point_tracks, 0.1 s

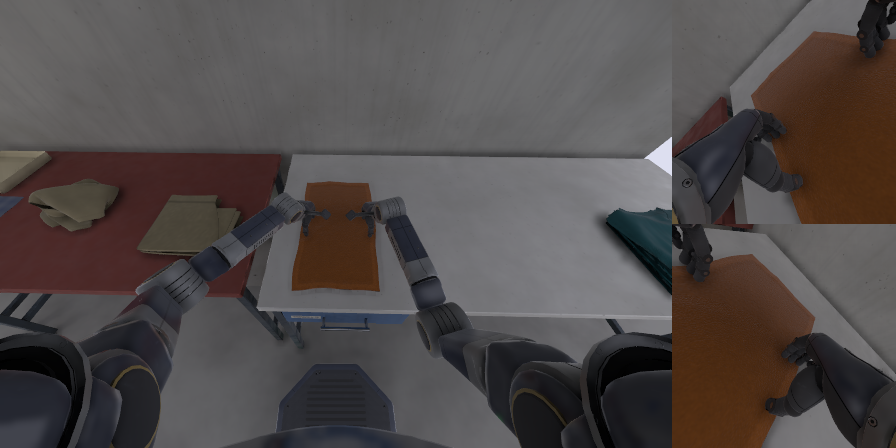R 117 3 836, 0 61 79, -12 -78 61, 69, tips 15 5 124, 21 88 125, 4 88 126, -12 89 122, -28 91 109. L -101 0 838, 0 62 78, -15 78 -61, 70, tips 15 -4 124, 21 -89 125, 4 -89 125, -13 -89 122, -28 -91 108. Base. Head 0 52. Camera 1483, 0 -62 -79
0: (370.5, 201.7, 0.741)
1: (369.1, 233.6, 0.809)
2: (364.0, 214.9, 0.863)
3: (0.015, 0.005, 0.124)
4: (0.021, 0.088, 0.125)
5: (0.004, 0.088, 0.126)
6: (-0.012, 0.089, 0.122)
7: (-0.028, 0.091, 0.109)
10: (304.6, 200.7, 0.744)
11: (305.2, 232.6, 0.811)
12: (310.7, 214.0, 0.866)
13: (0.015, -0.004, 0.124)
14: (0.021, -0.089, 0.125)
15: (0.004, -0.089, 0.125)
16: (-0.013, -0.089, 0.122)
17: (-0.028, -0.091, 0.108)
base: (0.000, 0.000, 0.000)
head: (0.000, 0.900)

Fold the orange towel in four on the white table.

0: (370.2, 201.9, 0.746)
1: (368.8, 233.5, 0.814)
2: (363.8, 214.9, 0.868)
4: (0.021, 0.089, 0.125)
5: (0.004, 0.089, 0.126)
6: (-0.012, 0.089, 0.121)
10: (305.0, 201.0, 0.749)
11: (305.6, 232.8, 0.815)
12: (311.0, 214.3, 0.870)
head: (-0.002, 0.900)
